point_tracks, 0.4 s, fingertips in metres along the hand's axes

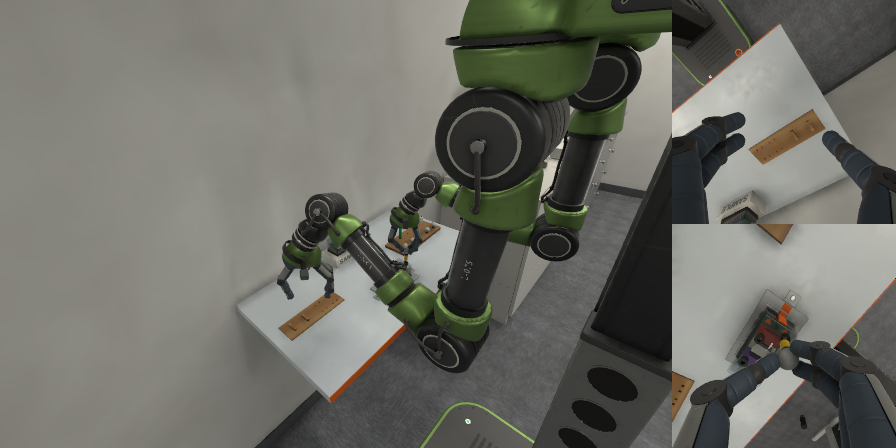R 228 81 1060, 13 87 49, 99 -5 -16, 9, tips 0 -12 143, 12 14 146, -12 14 145. L -68 169 805, 9 85 51, -99 12 -1, 76, tips 0 47 145, 12 -46 147, -12 -46 147. Base. Camera 1611, -9 -85 -51
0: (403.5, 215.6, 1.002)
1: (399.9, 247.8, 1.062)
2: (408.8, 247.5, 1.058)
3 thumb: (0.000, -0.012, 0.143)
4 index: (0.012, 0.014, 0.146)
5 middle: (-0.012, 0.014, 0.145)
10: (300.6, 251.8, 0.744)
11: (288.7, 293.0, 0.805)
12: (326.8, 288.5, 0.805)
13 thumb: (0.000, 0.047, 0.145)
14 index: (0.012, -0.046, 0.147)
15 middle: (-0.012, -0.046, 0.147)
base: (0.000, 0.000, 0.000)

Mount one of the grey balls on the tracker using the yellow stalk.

0: (400.8, 216.6, 1.005)
1: (401.1, 248.6, 1.064)
2: (407.3, 248.0, 1.060)
3 thumb: (0.000, 0.010, 0.132)
4 index: (0.012, -0.005, 0.138)
5 middle: (-0.012, -0.004, 0.137)
10: (300.6, 251.8, 0.744)
11: (288.6, 293.0, 0.805)
12: (327.0, 288.5, 0.805)
13 thumb: (0.000, 0.048, 0.146)
